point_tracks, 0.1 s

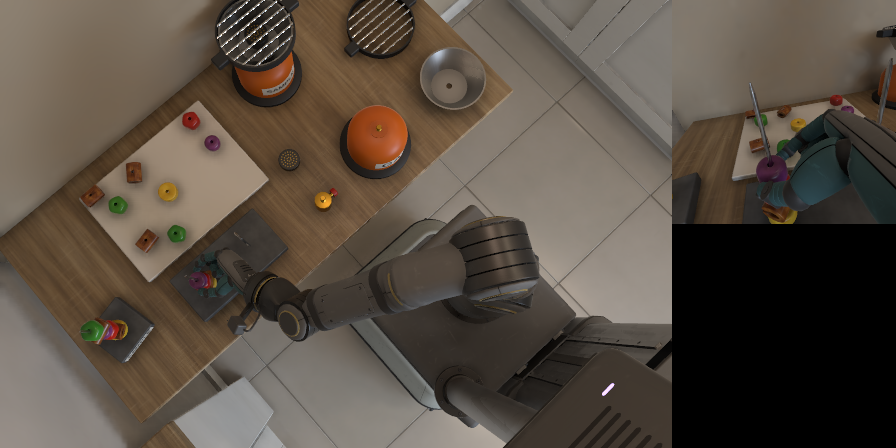R -227 90 985, -77 30 56, -26 -95 15, 16, tips 13 18 105, 13 55 106, 5 38 53. Base. Camera 1084, 0 -16 -99
0: (249.1, 258.0, 0.918)
1: (201.9, 287.5, 0.982)
2: (197.1, 266.5, 0.988)
3: (0.013, 0.018, 0.105)
4: (0.013, 0.055, 0.106)
5: (0.005, 0.038, 0.053)
base: (0.000, 0.000, 0.000)

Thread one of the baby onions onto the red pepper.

0: (250.4, 258.0, 0.908)
1: (202.8, 288.6, 0.972)
2: (197.6, 265.8, 0.978)
3: (0.013, 0.016, 0.105)
4: (0.013, 0.057, 0.105)
